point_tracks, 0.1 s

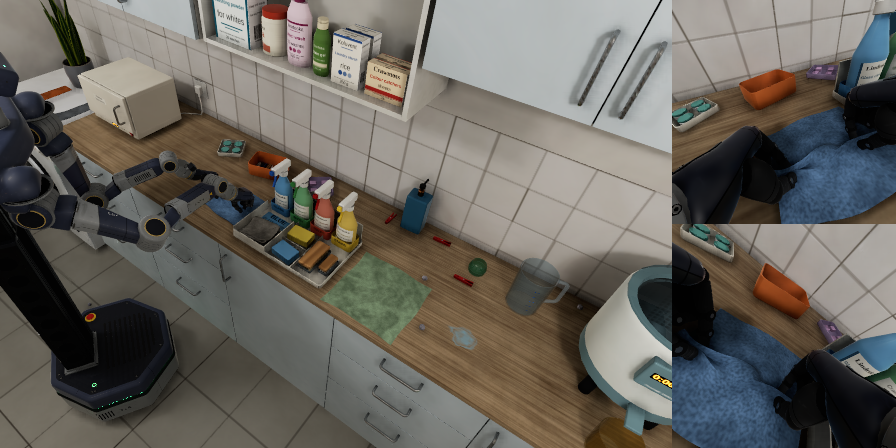R -379 -60 1720, -6 71 71, 62 -53 58, 0, tips 15 38 122, 16 56 123, 7 45 63, -10 42 56, -22 42 51. L -494 -122 1771, 32 85 43, -62 53 -58, 0, tips 19 -37 124, 17 -57 126, 6 -44 67, -9 -40 59, -21 -40 53. Base. Camera 1197, 7 -71 -70
0: (238.4, 185.4, 1.635)
1: (239.6, 209.4, 1.714)
2: (243.3, 206.9, 1.726)
3: (0.015, 0.038, 0.122)
4: (0.016, 0.056, 0.123)
5: (0.007, 0.045, 0.063)
6: (-0.010, 0.042, 0.056)
7: (-0.022, 0.042, 0.051)
10: (203.6, 167.8, 1.720)
11: (214.7, 194.9, 1.766)
12: (218.5, 192.5, 1.777)
13: (0.019, -0.037, 0.124)
14: (0.017, -0.057, 0.126)
15: (0.006, -0.044, 0.067)
16: (-0.009, -0.040, 0.059)
17: (-0.021, -0.040, 0.053)
base: (0.000, 0.000, 0.000)

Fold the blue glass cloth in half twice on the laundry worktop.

0: (238.6, 185.5, 1.635)
1: (239.6, 209.6, 1.713)
2: (243.4, 207.1, 1.725)
3: (0.016, 0.045, 0.120)
4: (0.017, 0.050, 0.121)
5: (0.006, 0.045, 0.063)
6: (-0.011, 0.043, 0.056)
7: (-0.021, 0.042, 0.051)
10: (203.8, 167.9, 1.721)
11: (214.7, 195.0, 1.766)
12: (218.5, 192.7, 1.778)
13: (0.017, -0.047, 0.121)
14: (0.019, -0.044, 0.121)
15: (0.006, -0.044, 0.064)
16: (-0.009, -0.041, 0.057)
17: (-0.021, -0.041, 0.052)
